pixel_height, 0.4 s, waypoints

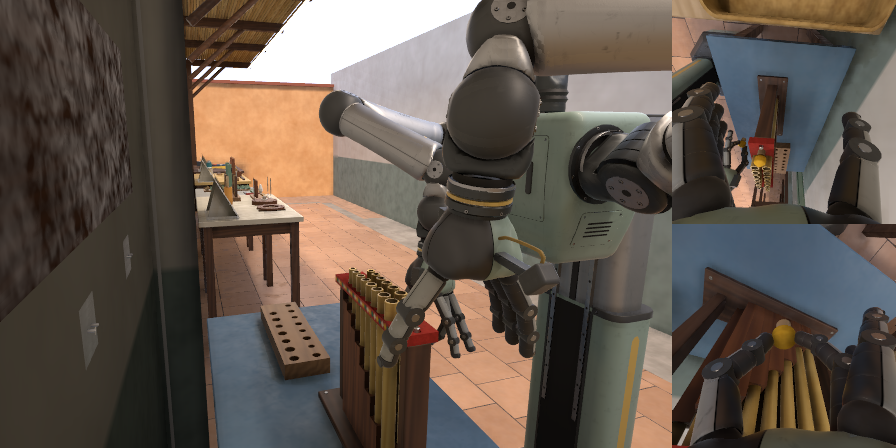R 165 368 777, -11 99 -11, 76 1 -65, 21, tips 0 -20 144, 23 86 142, 0 18 146, -23 79 145. L 125 211 427, -4 99 16, -95 1 -30, 126, tips 0 76 145, 23 -74 147, 0 -74 147, -23 -74 147. Base. Camera 567, 0 20 98, 100 0 0

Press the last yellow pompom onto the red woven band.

R416290278501466500485t500506498i500501499m500490497r500499501 L454341356 B500500500
